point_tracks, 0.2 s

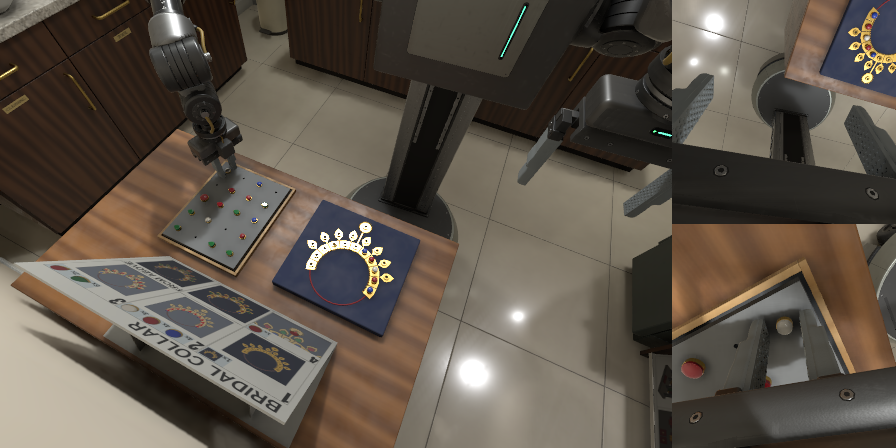R -279 -142 834, -3 51 86, 66 -64 40, 27. L 285 -42 382, -3 52 86, -93 -33 17, 110. Base. Camera 679, 3 -52 -85
0: (211.9, 132.2, 0.731)
1: (218.4, 172.8, 0.825)
2: (232.9, 162.3, 0.844)
10: (672.5, 101.8, 0.279)
11: (522.0, 170.5, 0.393)
12: (639.4, 205.3, 0.371)
base: (0.000, 0.000, 0.000)

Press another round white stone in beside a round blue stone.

0: (211.8, 132.3, 0.731)
1: (222.6, 169.8, 0.830)
2: (228.8, 165.4, 0.838)
10: (672.7, 101.7, 0.279)
11: (522.2, 170.5, 0.393)
12: (639.6, 205.3, 0.371)
